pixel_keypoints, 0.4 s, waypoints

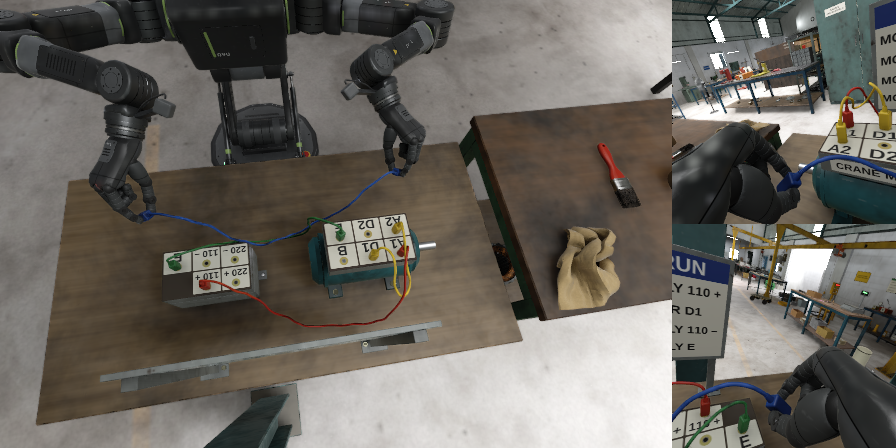R -362 -21 630, 16 76 63, -47 62 -63, 4, tips 16 33 124, 16 60 125, 7 44 66, -10 42 59, -22 40 54. L 142 -124 757, -3 81 58, -78 -38 49, 5, tips 15 -32 124, 16 -59 126, 7 -44 67, -10 -42 59, -22 -41 54. Base. Camera 1647, 6 -35 -93

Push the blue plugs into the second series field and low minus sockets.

R293420468333511434323519443t501505499i501495499m500500500r500500500l500500500 L560352449549440421557441430t501493498i501507499m500500500r500500500l500500500 B500500500
